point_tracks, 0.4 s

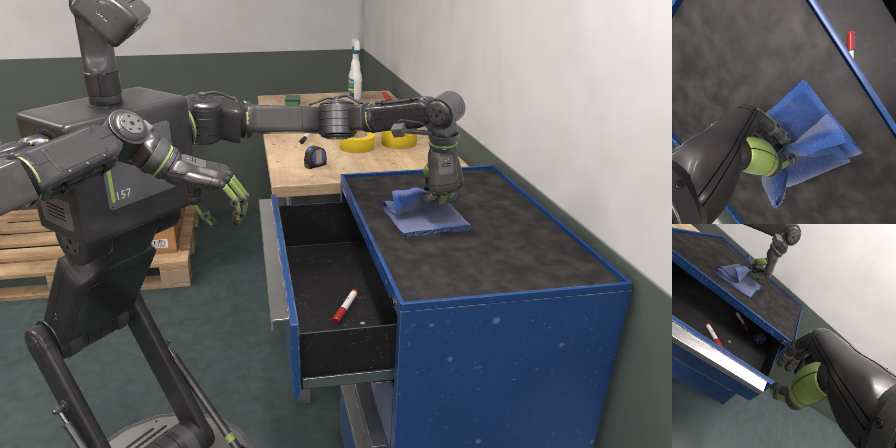R -200 -13 1056, 23 85 47, 95 -30 8, 25, tips 15 27 124, 21 67 125, 4 67 125, -12 67 121, -28 70 109. L 216 -72 1377, -8 34 94, -18 -93 32, 3, tips 15 -36 125, 22 -54 126, 3 -54 125, -13 -48 122, -28 -49 109. Camera 1560, 0 -90 -43
0: (200.5, 155.2, 1.000)
1: (210.9, 219.7, 1.055)
2: (235.2, 212.2, 1.058)
3: (0.015, 0.027, 0.124)
4: (0.021, 0.067, 0.125)
5: (0.004, 0.067, 0.125)
6: (-0.012, 0.067, 0.121)
7: (-0.028, 0.070, 0.109)
10: (440.7, 170.3, 1.264)
11: (426.6, 187.5, 1.381)
12: (428.9, 196.4, 1.373)
13: (0.015, -0.036, 0.125)
14: (0.022, -0.054, 0.126)
15: (0.003, -0.054, 0.125)
16: (-0.013, -0.048, 0.122)
17: (-0.028, -0.049, 0.109)

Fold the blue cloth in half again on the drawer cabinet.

0: (200.4, 155.4, 0.999)
1: (210.9, 219.9, 1.054)
2: (235.2, 212.4, 1.058)
3: (0.015, 0.026, 0.124)
6: (-0.013, 0.067, 0.122)
10: (445.7, 198.5, 1.246)
11: (430.4, 206.0, 1.365)
12: (432.2, 214.4, 1.361)
13: (0.019, -0.073, 0.107)
14: (0.019, -0.035, 0.117)
15: (0.004, -0.045, 0.121)
16: (-0.013, -0.048, 0.121)
17: (-0.027, -0.050, 0.109)
